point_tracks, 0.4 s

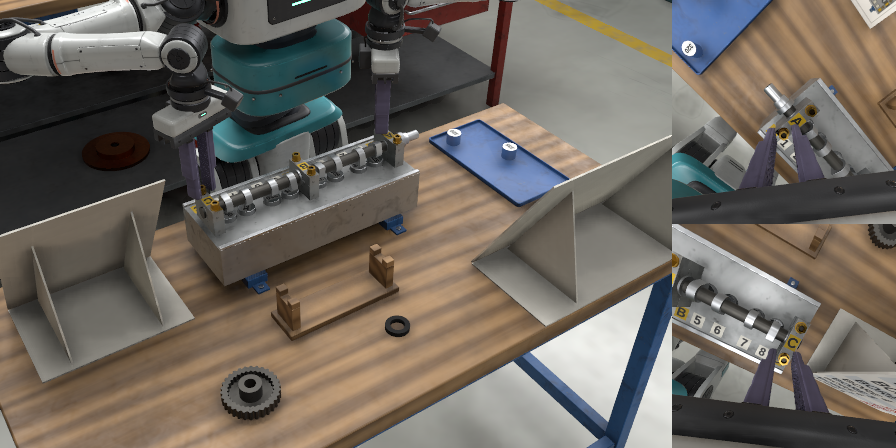R -231 -64 1412, 0 78 62, -61 49 -62, 23. L 86 -194 1574, 0 78 62, 0 62 -78, 23. Base. Camera 995, 0 -78 -62
0: (193.0, 125.7, 1.337)
1: (209.4, 179.9, 1.425)
2: (191.5, 191.5, 1.399)
10: (382.6, 65.1, 1.499)
11: (380.7, 127.7, 1.557)
12: (379.7, 115.8, 1.591)
base: (0.000, 0.000, 0.000)

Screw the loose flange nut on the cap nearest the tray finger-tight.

0: (193.3, 125.3, 1.337)
1: (199.5, 178.1, 1.428)
2: (202.4, 192.4, 1.395)
10: (382.5, 64.7, 1.499)
11: (389.6, 125.0, 1.563)
12: (371.1, 117.7, 1.584)
